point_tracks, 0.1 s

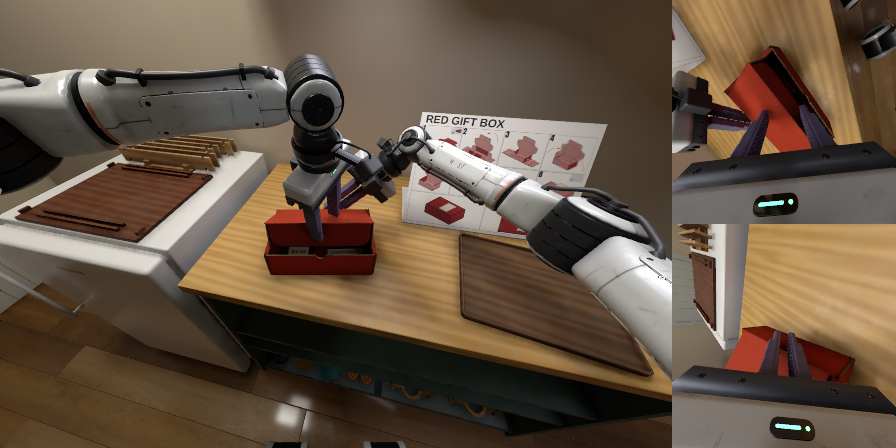R -13 -44 609, -70 48 52, 71 54 45, 13. L -22 -3 469, 2 55 83, -48 74 -48, 58. Base. Head 0 43. Camera 457, 0 -73 -69
0: (364.3, 181.4, 0.547)
1: (325.8, 203.4, 0.602)
2: (334.6, 210.4, 0.617)
10: (320.3, 180.6, 0.369)
11: (314.9, 235.8, 0.450)
12: (333.5, 208.2, 0.487)
base: (0.000, 0.000, 0.000)
head: (-0.001, 0.759)

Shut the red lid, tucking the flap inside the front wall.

0: (364.1, 182.9, 0.549)
1: (325.7, 204.6, 0.604)
2: (334.7, 211.7, 0.619)
10: (318.3, 195.5, 0.369)
11: (314.9, 242.4, 0.461)
12: (332.9, 213.2, 0.491)
